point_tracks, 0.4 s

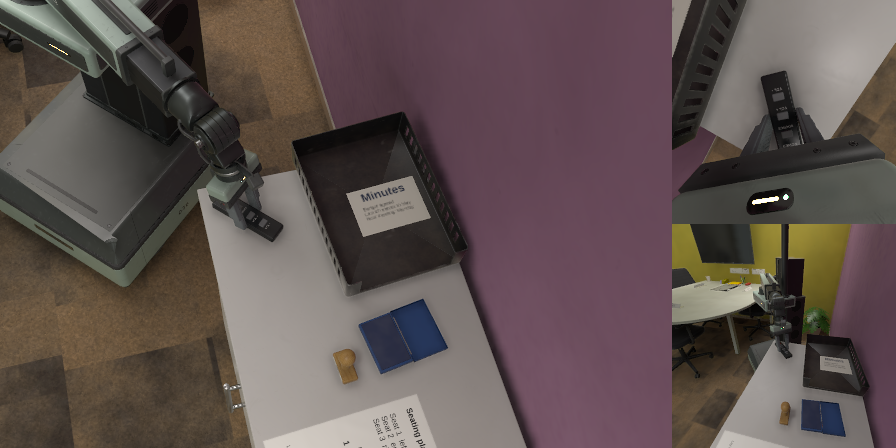R -179 -21 1768, 13 57 81, -53 73 -43, 41. Camera 1579, 6 -47 -88
0: (233.2, 176.4, 1.670)
1: (255.3, 201.7, 1.781)
2: (237.9, 223.8, 1.755)

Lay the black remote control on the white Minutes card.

0: (233.1, 173.0, 1.659)
1: (253.8, 200.5, 1.767)
2: (239.3, 219.0, 1.746)
